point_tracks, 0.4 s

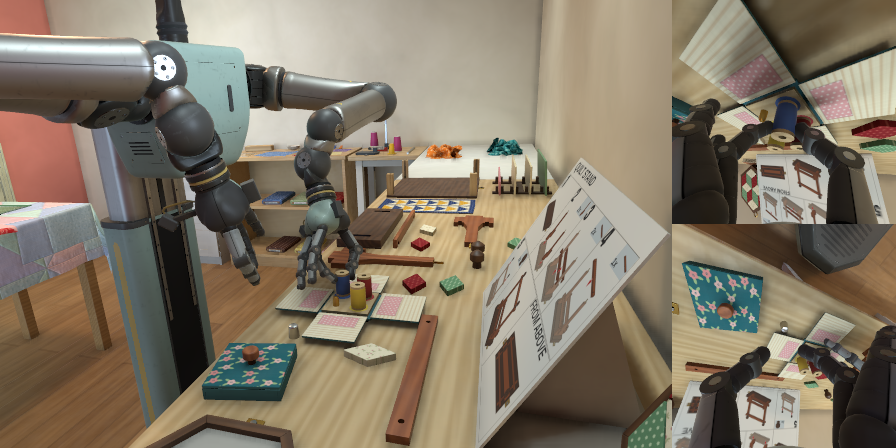R -133 68 719, 32 86 41, -19 -36 91, 32, tips 0 -25 145, 23 101 131, 0 24 147, -23 103 129. L 10 96 881, 25 94 -23, 83 -8 55, 21, tips 0 20 144, 23 -78 145, 0 -19 146, -23 -79 145. Camera 397, -6 -96 -28
0: (218.9, 199.3, 0.670)
1: (251.2, 273.5, 0.695)
2: (250.4, 258.9, 0.742)
3: (0.000, -0.025, 0.145)
4: (0.023, 0.101, 0.131)
5: (0.000, 0.024, 0.147)
6: (-0.023, 0.103, 0.129)
10: (325.0, 214.5, 0.909)
11: (348.7, 271.0, 0.892)
12: (331.1, 274.0, 0.869)
13: (0.000, 0.020, 0.144)
14: (0.023, -0.078, 0.145)
15: (0.000, -0.019, 0.146)
16: (-0.023, -0.079, 0.145)

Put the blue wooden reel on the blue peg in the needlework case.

0: (218.9, 199.6, 0.670)
1: (251.2, 273.7, 0.695)
2: (250.4, 259.1, 0.742)
4: (0.023, 0.103, 0.129)
6: (-0.023, 0.102, 0.129)
10: (325.1, 215.3, 0.909)
11: (345.8, 272.3, 0.888)
12: (334.5, 274.3, 0.873)
13: (0.000, 0.017, 0.144)
14: (0.023, -0.085, 0.142)
15: (0.000, -0.014, 0.145)
16: (-0.023, -0.084, 0.142)
